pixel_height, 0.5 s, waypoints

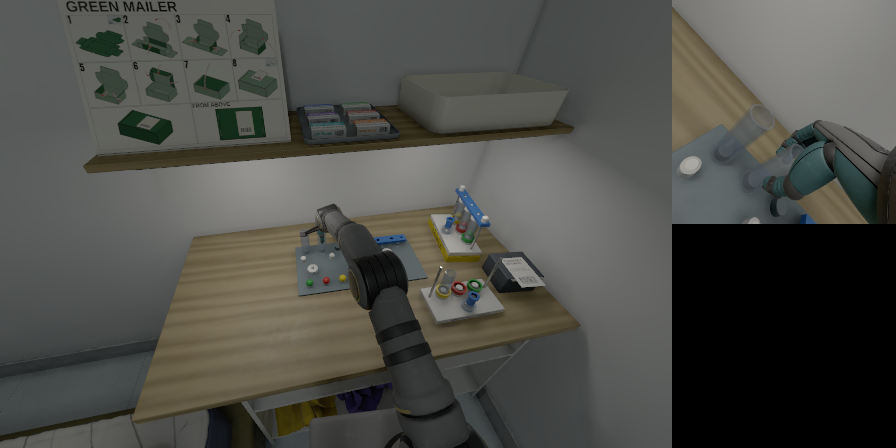R -53 630 682, -1 100 7, -19 -7 98, 28, tips 13 18 105, 18 60 105, 4 59 105. Base. Camera 710, 0 64 77, 100 0 0

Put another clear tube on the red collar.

R323231106500502500483t501513497i499491498m500496499 B500500500
